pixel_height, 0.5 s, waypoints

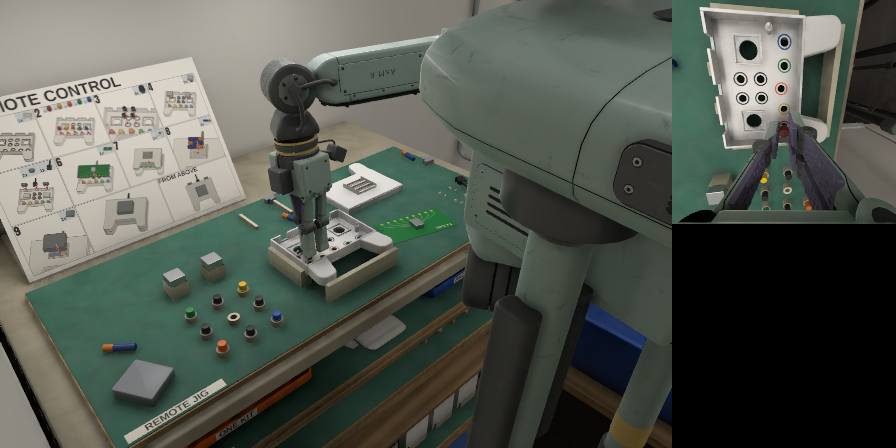R -47 476 705, 9 99 -10, 65 -14 -75, 11. Base. Camera 551, -1 53 85, 100 1 0

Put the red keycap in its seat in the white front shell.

R310245066500500500497 B500500500
